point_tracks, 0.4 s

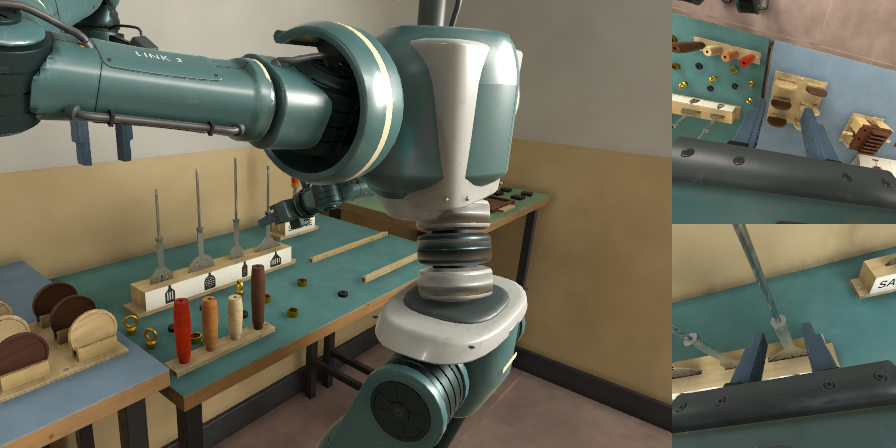R -163 -9 1257, -68 28 68, 65 -19 74, 42. L -306 -93 663, -5 95 30, -66 19 -73, 42. Base. Camera 502, 4 -95 -30
0: (300.5, 205.1, 1.176)
1: (260.7, 221.9, 1.234)
2: (279.2, 217.2, 1.280)
10: (95.0, 57.4, 0.627)
11: (79.5, 154.9, 0.640)
12: (126.2, 150.6, 0.685)
base: (0.000, 0.000, 0.000)

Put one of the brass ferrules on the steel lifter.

0: (327.3, 183.0, 1.180)
1: (286.4, 200.7, 1.238)
2: (304.1, 196.8, 1.284)
10: (95.2, 57.4, 0.627)
11: (79.7, 155.0, 0.640)
12: (126.4, 150.7, 0.685)
